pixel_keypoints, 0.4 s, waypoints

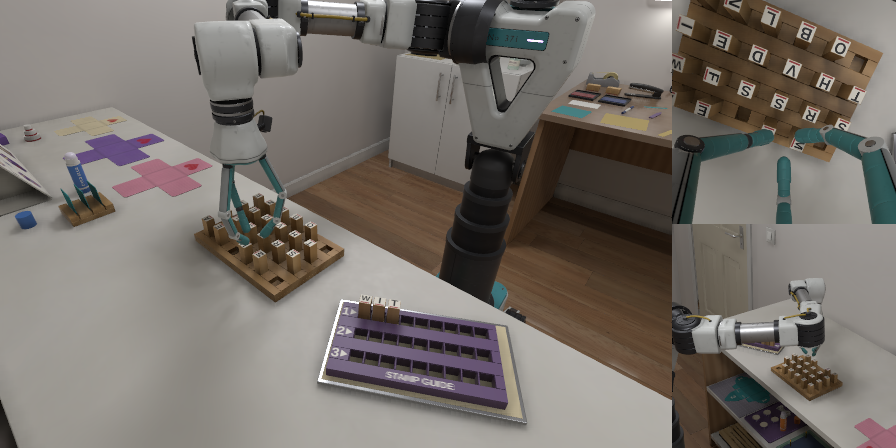R -148 15 672, 0 83 56, 62 44 -65, 27, tips 0 -19 199, 17 10 200, -17 10 199. Base. Camera 477, 0 -83 -56

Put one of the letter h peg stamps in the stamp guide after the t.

R398426528399507524416524526t500500500i500499499m500500500 B500500500
